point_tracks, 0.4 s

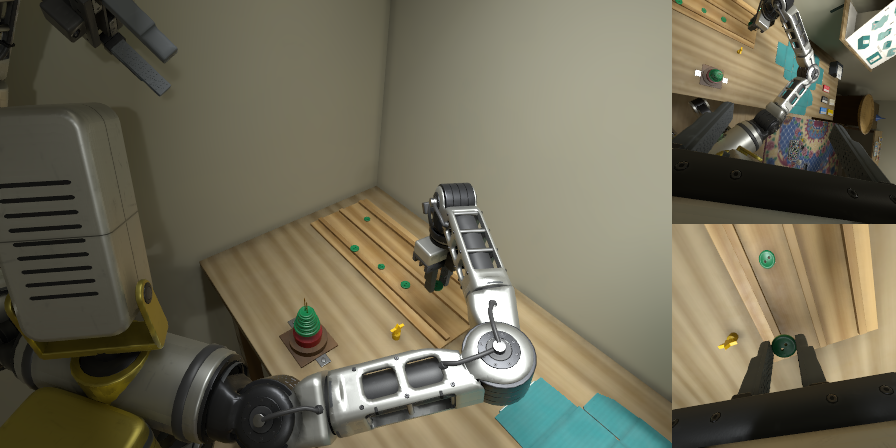R 207 120 861, 1 77 64, 89 -30 35, 27. L -203 -180 483, 68 67 30, 42 -1 -91, 110. Base. Camera 754, 0 -77 -64
0: (445.5, 237.9, 0.783)
1: (426.8, 285.3, 0.852)
2: (445.1, 277.4, 0.869)
10: (67.7, -20.8, 0.447)
11: (161.2, 44.5, 0.424)
12: (157.2, 84.5, 0.542)
base: (0.000, 0.000, 0.000)

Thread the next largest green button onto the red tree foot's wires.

0: (407.1, 235.2, 0.754)
1: (394.1, 286.1, 0.819)
2: (406.8, 275.1, 0.842)
10: (67.9, -20.8, 0.447)
11: (161.4, 44.3, 0.424)
12: (157.3, 84.4, 0.543)
